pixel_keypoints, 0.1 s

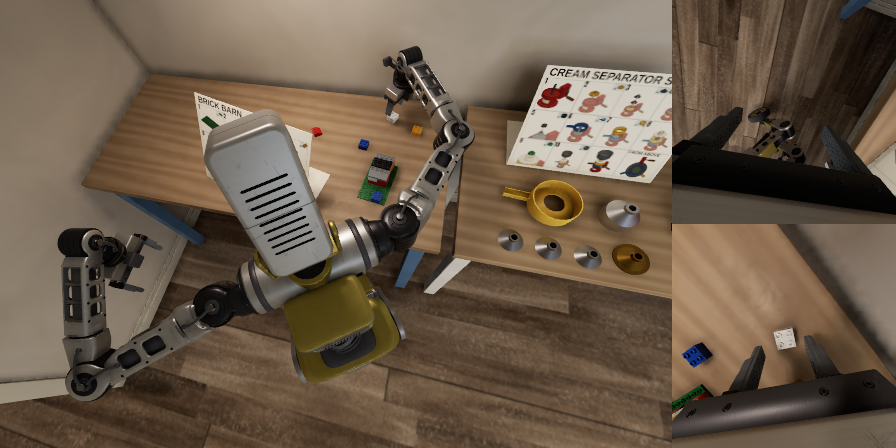R 211 -423 1079, -3 28 96, 67 -71 23, 56. L -522 121 829, 9 39 92, 20 -91 37, 110. Base. Camera 907, -10 -39 -92

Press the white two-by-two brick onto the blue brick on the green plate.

R565291509550337509563317508 B500500500
